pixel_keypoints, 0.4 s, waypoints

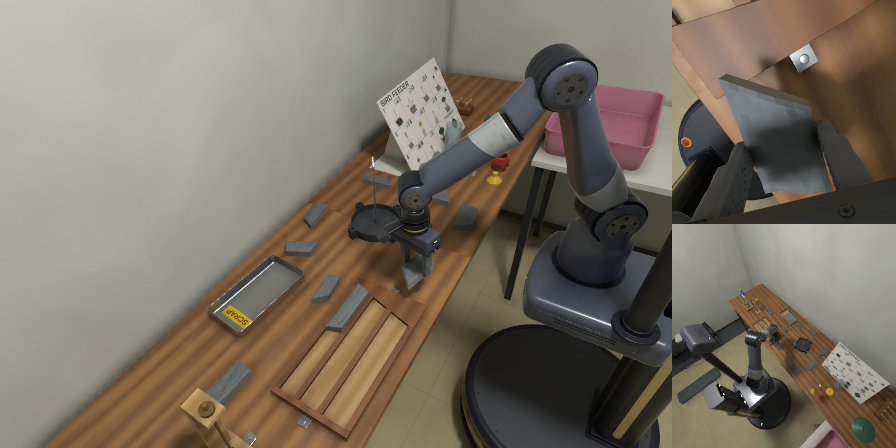R 198 102 1057, 14 78 61, -66 -39 64, 52. Base. Camera 866, -10 -76 -64

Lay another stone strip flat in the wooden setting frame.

R547571403566635412541621403 B500500500
